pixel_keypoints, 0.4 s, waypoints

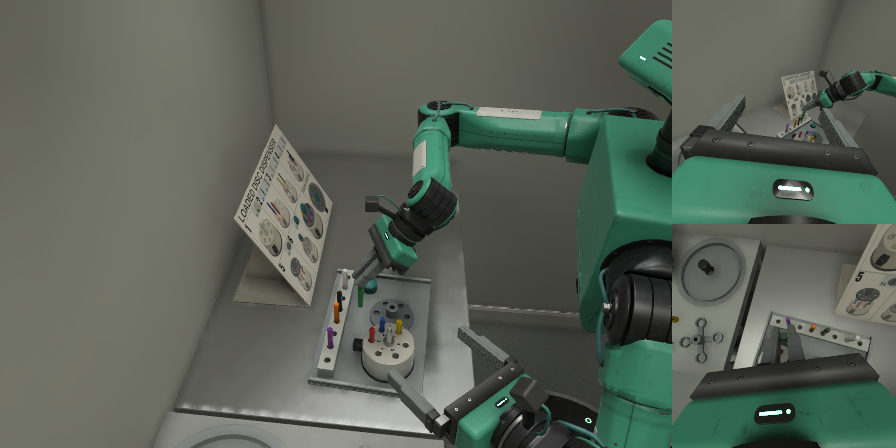R 48 106 1052, -61 70 37, -24 -61 75, 11. L 123 169 676, -57 -45 68, 82 -36 45, 110. Base. Camera 1777, -2 -78 -63

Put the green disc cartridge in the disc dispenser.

R610538479569609482565595478 L670798500631664500556735500 B500500500
